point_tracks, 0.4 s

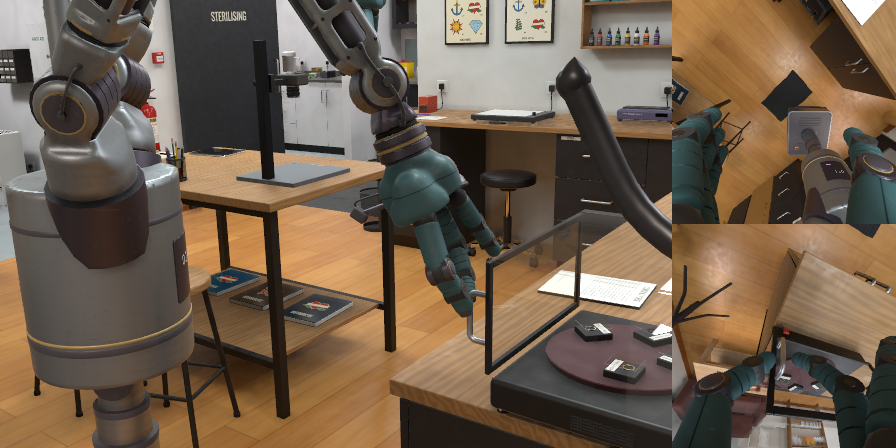R 201 108 1179, 39 91 13, 30 -26 92, 27, tips 0 -29 232, 37 158 212, 0 25 234, -37 159 212. L 69 -395 1891, 4 97 26, 11 25 -96, 202, tips 0 120 232, 37 -117 234, 0 -117 234, -37 -117 234. Camera 602, -4 -97 -26
0: (433.9, 222.0, 1.163)
1: (460.4, 296.4, 1.158)
2: (464.5, 286.2, 1.200)
3: (0.000, -0.029, 0.232)
4: (0.037, 0.158, 0.212)
5: (0.000, 0.025, 0.234)
6: (-0.037, 0.159, 0.212)
10: (360.7, 17.5, 1.860)
11: (368.9, 69.1, 1.785)
12: (356.3, 64.6, 1.998)
13: (0.000, 0.120, 0.232)
14: (0.037, -0.117, 0.234)
15: (0.000, -0.117, 0.234)
16: (-0.037, -0.117, 0.234)

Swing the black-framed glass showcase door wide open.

0: (442.1, 243.1, 1.167)
1: (470.2, 314.6, 1.171)
2: (472.2, 308.7, 1.194)
3: (0.000, -0.018, 0.228)
4: (0.037, 0.160, 0.210)
5: (0.000, 0.010, 0.229)
6: (-0.037, 0.160, 0.210)
10: (360.5, 17.5, 1.861)
11: (368.7, 69.0, 1.785)
12: (356.2, 64.6, 1.998)
